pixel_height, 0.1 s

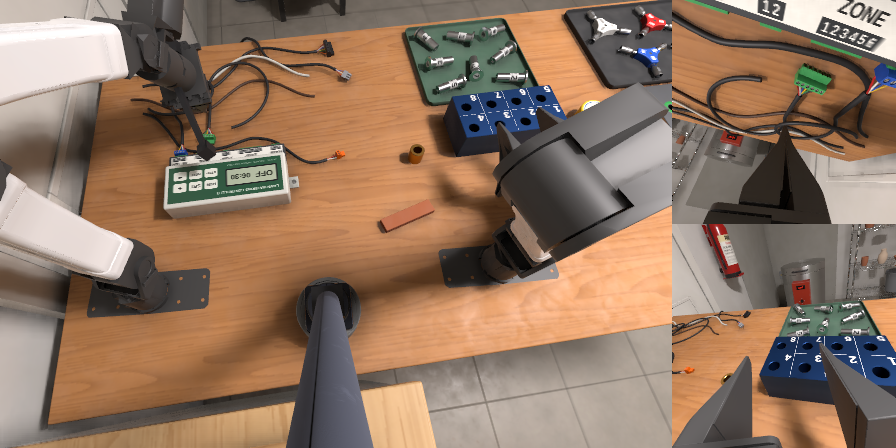R 304 455 382, -39 16 91, 92 -1 40, 75. L -257 527 475, -5 81 58, -98 7 -19, 0. Camera 586, 0 92 40, 100 0 0

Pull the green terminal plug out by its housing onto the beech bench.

R521121131500500500500 L203110058498502501536
